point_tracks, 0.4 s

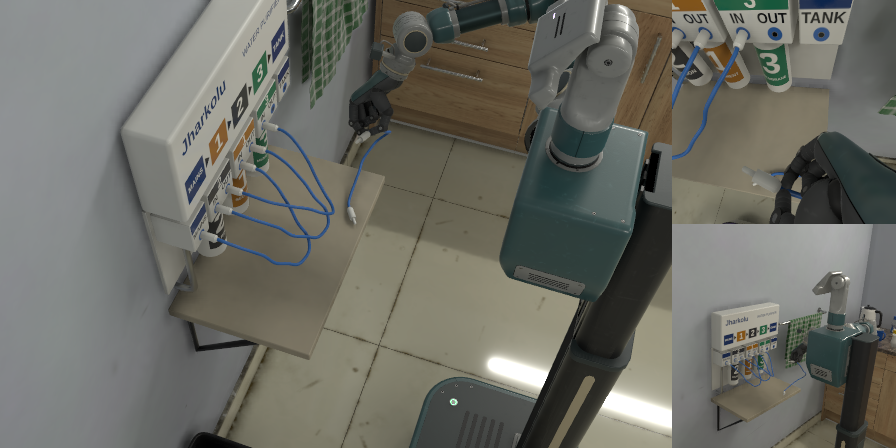R 72 -174 1703, 9 98 18, -80 -4 59, 0, tips 19 39 106, 19 53 108, 6 46 62, -10 44 55, -22 42 50. Camera 1436, 1 -60 -80
0: (365.5, 76.9, 1.681)
1: (374.5, 136.7, 1.697)
2: (366.3, 137.0, 1.709)
3: (0.019, 0.039, 0.106)
4: (0.019, 0.053, 0.108)
5: (0.006, 0.046, 0.062)
6: (-0.010, 0.044, 0.055)
7: (-0.022, 0.042, 0.050)

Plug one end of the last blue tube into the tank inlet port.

0: (373.1, 64.7, 1.693)
1: (371.0, 122.0, 1.670)
2: (366.4, 123.8, 1.688)
3: (0.020, 0.055, 0.096)
4: (0.022, 0.035, 0.096)
5: (0.006, 0.045, 0.062)
6: (-0.011, 0.044, 0.055)
7: (-0.022, 0.043, 0.049)
